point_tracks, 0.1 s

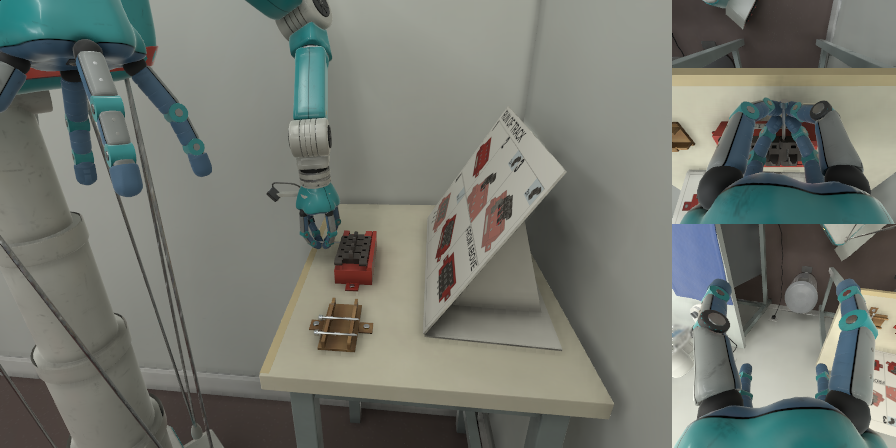R -168 -36 294, 8 97 22, 77 -20 60, 126, tips 0 -73 123, 72 0 123, 0 72 123, -72 0 123. L -28 36 835, 9 90 43, -59 -30 75, 8, tips 0 11 122, 11 0 122, 0 -11 122, -10 0 122. Base. Camera 426, -5 -90 -43
0: (63.3, -10.1, 0.268)
1: (-32.4, 188.6, 0.250)
2: (200.0, 162.0, 0.338)
3: (0.000, -0.073, 0.123)
4: (0.072, 0.000, 0.123)
5: (0.000, 0.072, 0.123)
6: (-0.072, 0.000, 0.123)
10: (315.1, 185.4, 0.783)
11: (317.6, 238.3, 0.845)
12: (325.5, 242.9, 0.824)
13: (0.000, 0.011, 0.122)
14: (0.011, 0.000, 0.122)
15: (0.000, -0.011, 0.122)
16: (-0.010, 0.000, 0.122)
base: (0.000, 0.000, 0.000)

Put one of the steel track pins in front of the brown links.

0: (63.4, -10.1, 0.267)
1: (-32.3, 188.7, 0.250)
2: (200.1, 162.1, 0.338)
10: (318.6, 185.0, 0.782)
11: (321.3, 238.2, 0.843)
12: (328.6, 242.5, 0.823)
13: (0.000, 0.010, 0.122)
14: (0.009, 0.000, 0.122)
15: (-0.001, -0.010, 0.121)
16: (-0.009, 0.000, 0.121)
